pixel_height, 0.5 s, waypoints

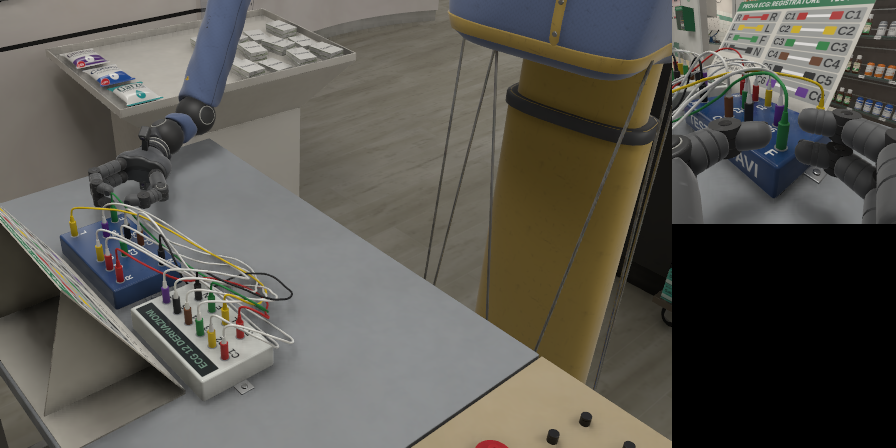R -386 762 1249, -17 3 -99, -99 -5 16, 20, tips 0 -22 159, 15 21 160, -15 21 160. Base. Camera 836, 2 54 84, 100 -3 0

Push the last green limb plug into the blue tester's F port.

R125178109503502499518t500487502i500512500m500512500 B500500500
